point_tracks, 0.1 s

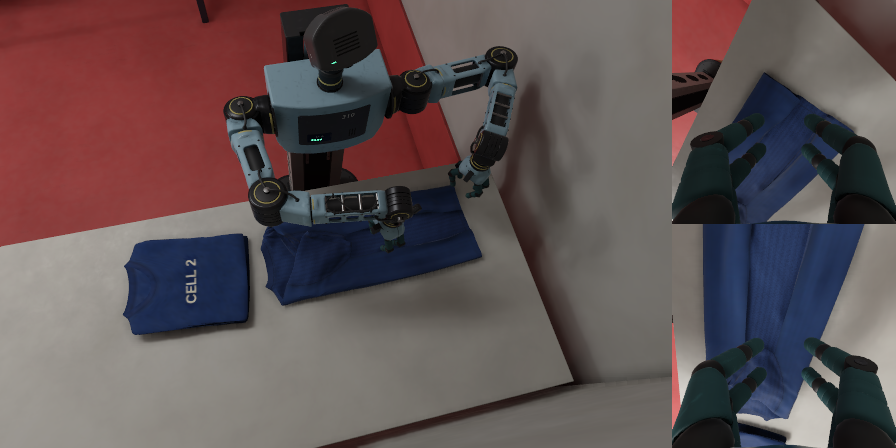R 135 34 1284, -6 37 93, 47 83 -30, 41, tips 19 -28 131, 19 29 132, -19 28 131, -19 -28 131. L 389 -118 1376, -5 38 92, 74 63 -22, 41, tips 19 29 131, 19 -28 131, -19 -28 131, -19 28 131. Base. Camera 1362, 5 -37 -93
0: (390.0, 218.9, 1.173)
1: (377.5, 226.2, 1.293)
2: (388.4, 244.2, 1.275)
3: (0.019, -0.028, 0.131)
4: (0.019, 0.029, 0.132)
5: (-0.019, 0.028, 0.131)
6: (-0.019, -0.028, 0.131)
10: (477.1, 164.2, 1.265)
11: (471.9, 190.1, 1.369)
12: (455.7, 177.8, 1.383)
13: (0.019, 0.029, 0.131)
14: (0.019, -0.028, 0.131)
15: (-0.019, -0.028, 0.131)
16: (-0.019, 0.028, 0.131)
base: (0.000, 0.000, 0.000)

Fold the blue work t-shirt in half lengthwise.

0: (396.8, 221.2, 1.170)
1: (382.1, 229.4, 1.289)
2: (396.7, 245.1, 1.273)
3: (0.019, -0.029, 0.131)
10: (476.4, 162.6, 1.267)
11: (472.0, 187.4, 1.373)
12: (454.2, 177.5, 1.383)
